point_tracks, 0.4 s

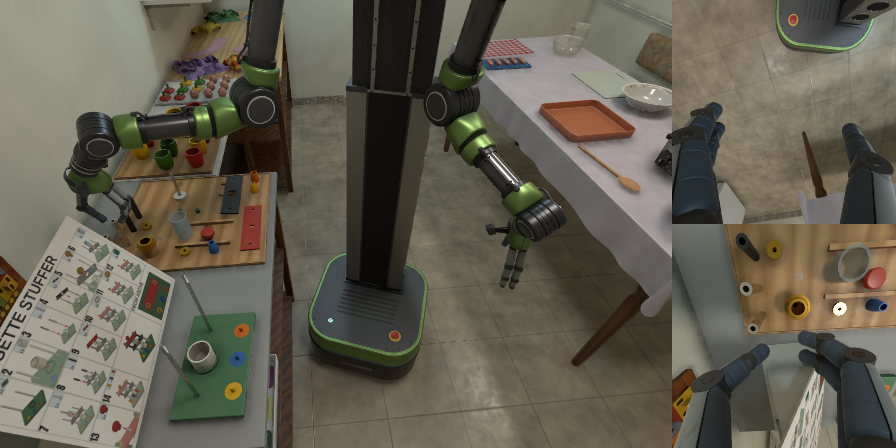R -566 -20 928, 3 71 70, 99 -11 7, 31, tips 0 -25 145, 12 24 147, -12 23 147. L 465 103 1000, 2 71 70, 27 -68 68, 126, tips 0 75 145, 12 -74 147, -12 -74 147. Base. Camera 809, -2 -71 -70
0: (86.9, 177.2, 0.843)
1: (100.4, 216.3, 0.926)
2: (121.3, 214.1, 0.930)
3: (0.000, -0.025, 0.145)
4: (0.012, 0.024, 0.147)
5: (-0.012, 0.023, 0.147)
10: (520.8, 229.9, 0.916)
11: (504.6, 241.6, 1.050)
12: (507.2, 281.9, 0.950)
13: (0.000, 0.075, 0.145)
14: (0.012, -0.074, 0.147)
15: (-0.012, -0.074, 0.147)
base: (0.000, 0.000, 0.000)

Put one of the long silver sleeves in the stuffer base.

0: (70.4, 188.4, 0.866)
1: (84.7, 225.1, 0.949)
2: (105.0, 223.9, 0.951)
5: (-0.012, 0.024, 0.147)
10: (520.7, 230.0, 0.916)
11: (504.5, 241.6, 1.050)
12: (507.1, 281.9, 0.950)
